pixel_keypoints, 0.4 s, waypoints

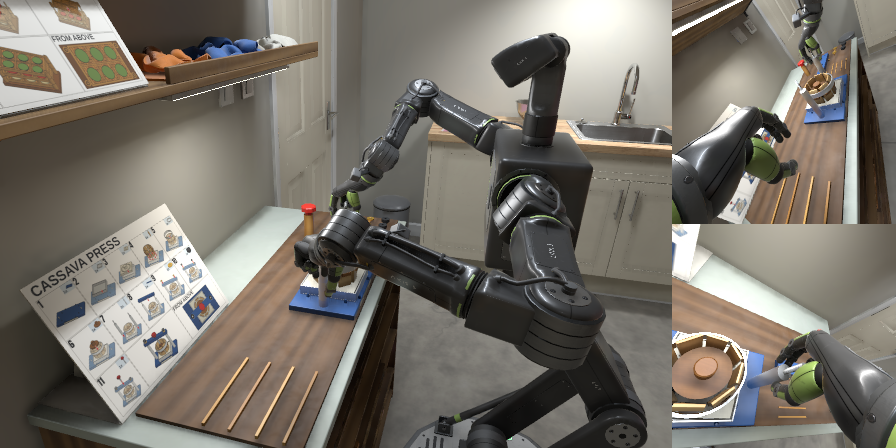R 26 -11 1333, 1 92 39, -83 -22 52, 29, tips 15 25 124, 24 69 126, 6 69 125, -10 40 66, -21 39 60. L -22 106 899, -9 78 62, 32 61 -73, 35, tips 15 -22 124, 24 -72 125, 6 -72 125, -10 -40 66, -21 -39 60. Base. Camera 699, 0 -91 -40

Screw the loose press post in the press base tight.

R508431500516492512501493486t501500500i499500500m500501500l500500500 L493509500492601498483567502t500500500i500499500r500500500l501500499 B500500500
